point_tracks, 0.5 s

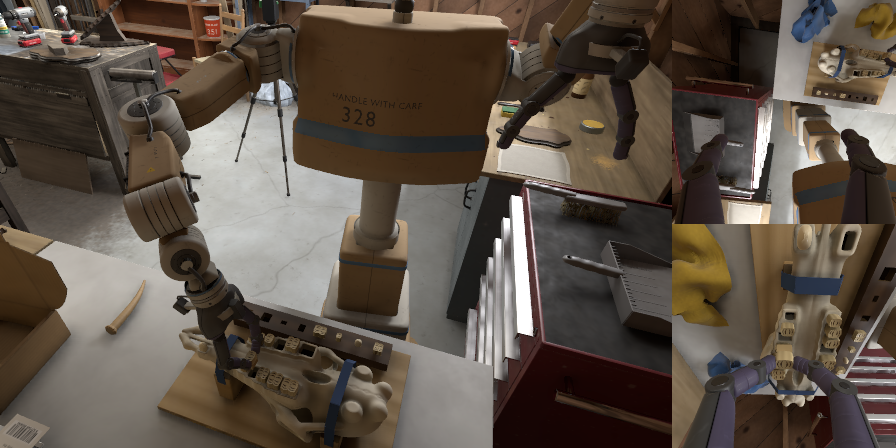R -150 229 686, 29 81 51, 31 -59 75, 15, tips 0 -16 145, 0 16 146. L 302 -106 523, -3 78 62, -99 -11 10, 126, tips 0 75 146, 0 -74 147. Base. Camera 806, 3 -78 -62
0: (218.5, 306.3, 0.625)
1: (244.2, 362.9, 0.673)
2: (253.7, 346.1, 0.699)
3: (0.000, -0.016, 0.145)
4: (0.000, 0.016, 0.146)
10: (603.5, 47.6, 0.448)
11: (505.9, 138.2, 0.530)
12: (620.7, 148.6, 0.516)
13: (0.000, 0.075, 0.146)
14: (0.000, -0.074, 0.147)
base: (0.000, 0.000, 0.000)

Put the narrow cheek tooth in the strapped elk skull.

0: (219.1, 307.6, 0.628)
1: (246.3, 360.6, 0.682)
2: (251.8, 351.0, 0.697)
3: (0.000, -0.007, 0.141)
4: (0.000, 0.001, 0.140)
10: (602.9, 47.1, 0.449)
11: (505.4, 137.7, 0.530)
12: (620.1, 148.1, 0.516)
